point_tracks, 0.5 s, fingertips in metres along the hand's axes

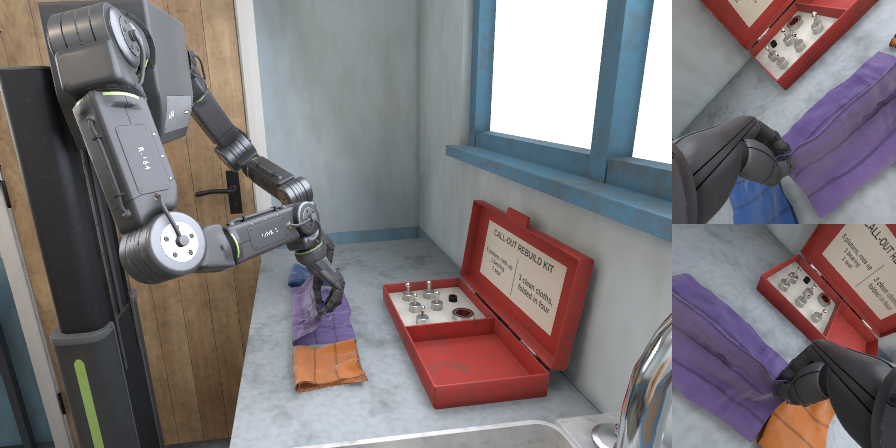R -31 175 947, -26 93 24, 96 23 16, 0, tips 12 36 105, 16 46 106, 4 46 106, -10 38 102, -23 40 92. L -53 114 1150, -26 93 25, -96 -23 -16, 0, tips 14 -37 102, 19 -47 105, 3 -45 104, -10 -42 102, -23 -44 92. Base. Camera 514, -5 -96 -28
0: (335.2, 253.6, 0.918)
1: (315.8, 304.4, 0.946)
2: (324.8, 306.2, 0.949)
3 thumb: (0.012, 0.036, 0.105)
4 index: (0.016, 0.046, 0.106)
5 middle: (0.004, 0.046, 0.106)
6 ring: (-0.010, 0.038, 0.102)
7 little: (-0.023, 0.040, 0.092)
10: (326.5, 223.8, 1.121)
11: (310.8, 266.3, 1.149)
12: (318.3, 268.0, 1.152)
13 thumb: (0.014, -0.037, 0.102)
14 index: (0.019, -0.047, 0.105)
15 middle: (0.003, -0.045, 0.104)
16 ring: (-0.010, -0.042, 0.102)
17 little: (-0.023, -0.044, 0.092)
base: (0.000, 0.000, 0.000)

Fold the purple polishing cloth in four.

0: (350.2, 262.4, 0.926)
1: (326.7, 311.2, 0.952)
2: (335.5, 313.6, 0.956)
3 thumb: (0.014, 0.055, 0.097)
4 index: (0.016, 0.033, 0.101)
5 middle: (0.004, 0.041, 0.103)
10: (338.7, 230.8, 1.131)
11: (319.9, 271.7, 1.157)
12: (327.1, 273.8, 1.161)
13 thumb: (0.015, -0.048, 0.097)
14 index: (0.017, -0.038, 0.101)
15 middle: (0.004, -0.044, 0.103)
